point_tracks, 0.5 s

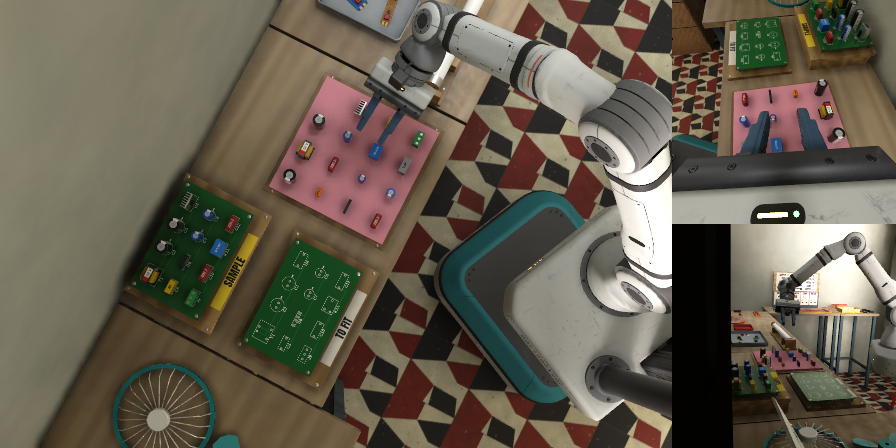R 67 -169 1292, -45 69 57, -84 -54 -1, 34. Camera 1430, 0 -9 -100
0: (406.0, 75.6, 1.224)
1: (384.8, 137.3, 1.293)
2: (359.6, 121.1, 1.292)

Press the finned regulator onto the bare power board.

0: (388.0, 50.9, 1.302)
1: (376.6, 112.2, 1.371)
2: (351.3, 99.7, 1.373)
